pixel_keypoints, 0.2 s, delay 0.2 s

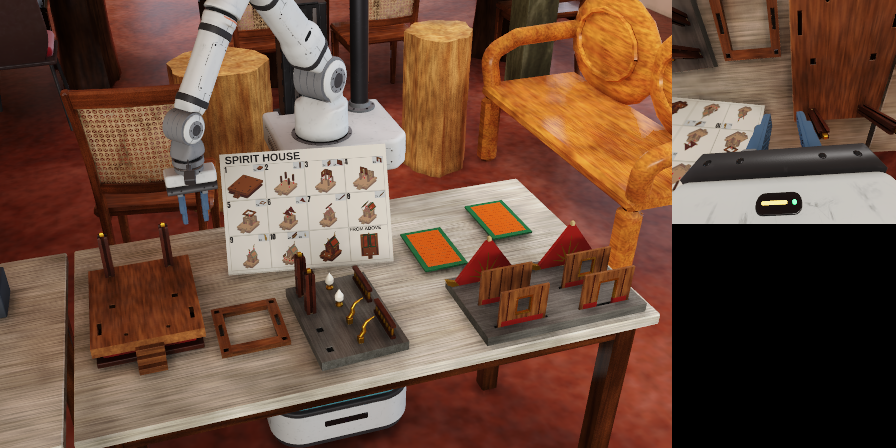R -322 -17 1743, 2 85 52, -96 17 -25, 35. Base. Camera 1105, -2 -85 -52

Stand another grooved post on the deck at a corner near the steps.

R395436482411502483387509482 B500500500
